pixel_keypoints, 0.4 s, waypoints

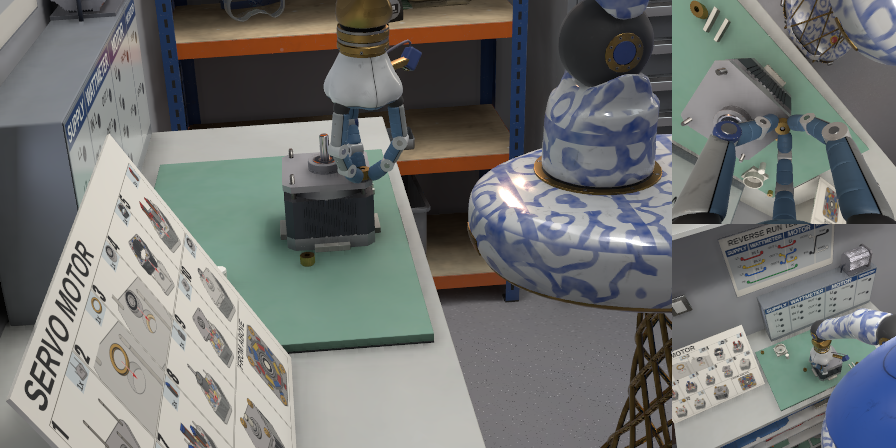R 33 -68 1228, 1 88 47, 32 44 -84, 12, tips 0 -16 146, 12 6 146, -11 8 146. Base. Camera 583, -5 -90 -43

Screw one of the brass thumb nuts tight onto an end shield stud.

R523275500529411495519420505t500511495i487493493m510491493 B500500500
